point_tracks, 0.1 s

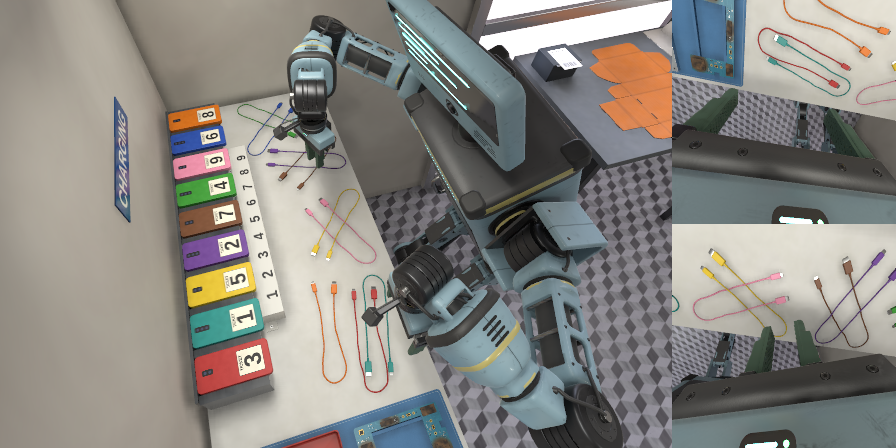R -55 -172 1054, 1 54 84, -63 -65 42, 27. L 132 190 782, 0 54 84, -27 -81 52, 110. Base. Camera 1857, 0 -53 -85
0: (312.0, 124.5, 0.952)
1: (319.9, 163.3, 1.044)
2: (309.1, 153.0, 1.063)
10: (412.0, 295.8, 0.681)
11: (390.6, 289.6, 0.816)
12: (414.0, 351.5, 0.748)
base: (0.000, 0.000, 0.000)

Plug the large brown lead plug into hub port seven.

0: (298.5, 125.6, 0.992)
1: (307.5, 162.6, 1.084)
2: (296.2, 153.4, 1.102)
10: (411.9, 295.9, 0.681)
11: (390.6, 289.7, 0.816)
12: (414.0, 351.6, 0.748)
